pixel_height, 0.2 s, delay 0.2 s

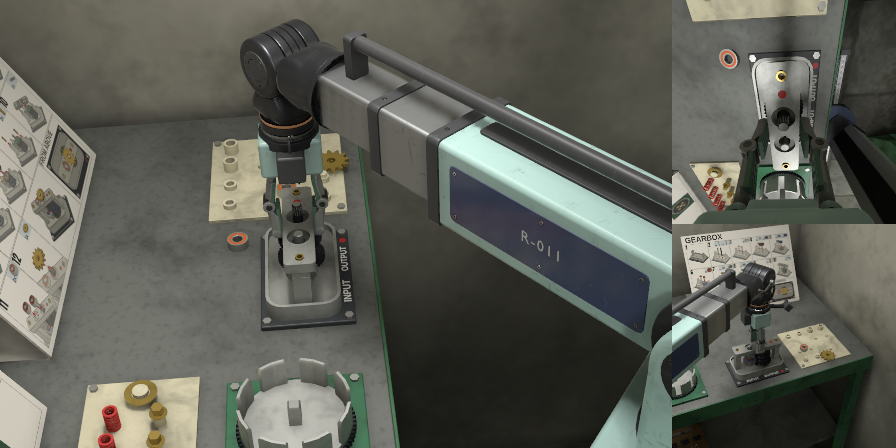R -92 836 1053, 0 100 0, 100 0 5, 37. Base. Camera 934, -3 62 78, 100 5 0

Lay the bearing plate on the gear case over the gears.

R297222095500500500510 B500500500
